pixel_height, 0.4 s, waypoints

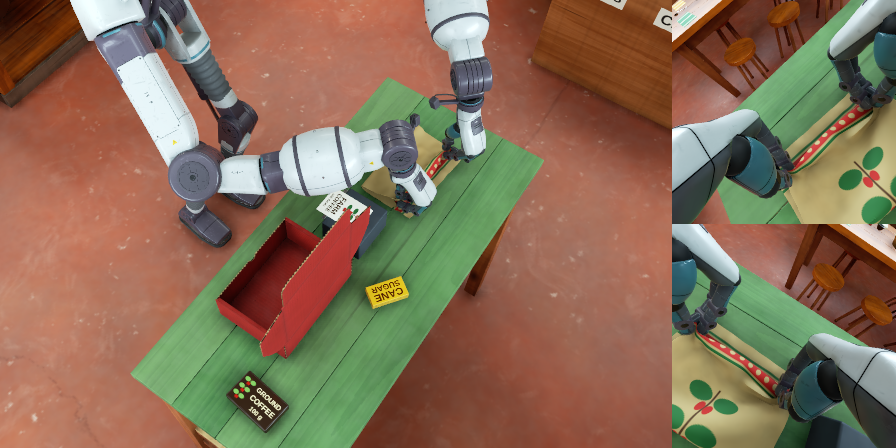R 172 1529 941, -30 91 28, 76 41 -51, 0, tips 21 55 150, 30 65 154, 5 68 153. L 300 1530 1081, -30 91 29, -57 -42 70, 0, tips 20 -48 153, 31 -65 155, 7 -64 154. Base. Camera 1565, 0 87 49, 100 0 0

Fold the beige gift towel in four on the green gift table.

R402197032500500500500t504521491i499482492m501491496 L449150033t505466486i498522490m500510494 B500500500
